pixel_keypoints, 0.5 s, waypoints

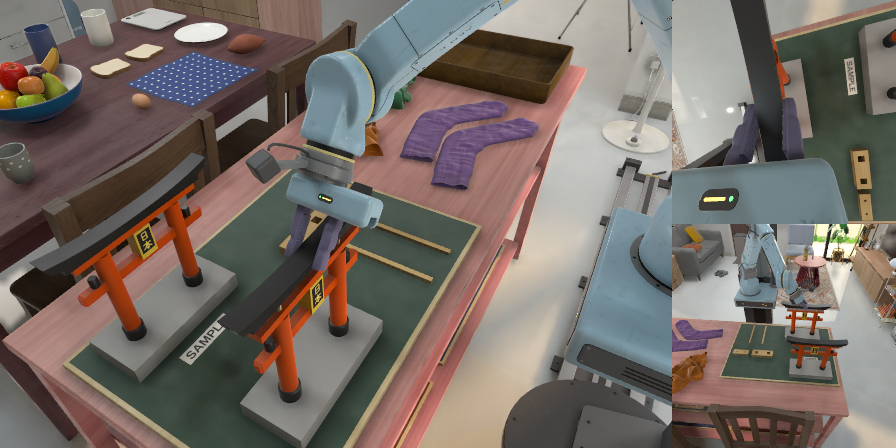R -45 30 587, -31 94 12, -85 -33 42, 27. Base. Camera 660, -3 -75 -66

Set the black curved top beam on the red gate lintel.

R493407515470554524455545505 B500500500
